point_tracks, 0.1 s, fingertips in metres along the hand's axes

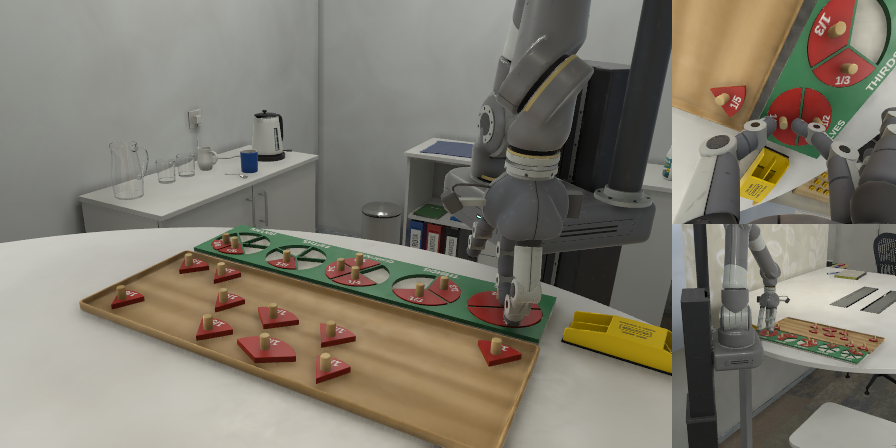R 230 99 741, -1 92 40, 7 -40 91, 20, tips 0 -23 176, 30 123 158, 0 20 178, -30 123 158. Base. Camera 393, 1 -94 -35
0: (522.6, 214.0, 0.693)
1: (512.8, 306.0, 0.723)
2: (506.5, 290.4, 0.759)
3 thumb: (0.000, -0.023, 0.176)
4 index: (0.030, 0.123, 0.158)
5 middle: (0.000, 0.020, 0.178)
6 ring: (-0.030, 0.123, 0.158)
base: (0.000, 0.000, 0.000)

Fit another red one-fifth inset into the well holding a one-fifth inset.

0: (523.1, 208.3, 0.690)
1: (513.3, 301.0, 0.720)
2: (506.9, 285.5, 0.756)
4 index: (0.030, 0.124, 0.158)
6 ring: (-0.030, 0.124, 0.158)
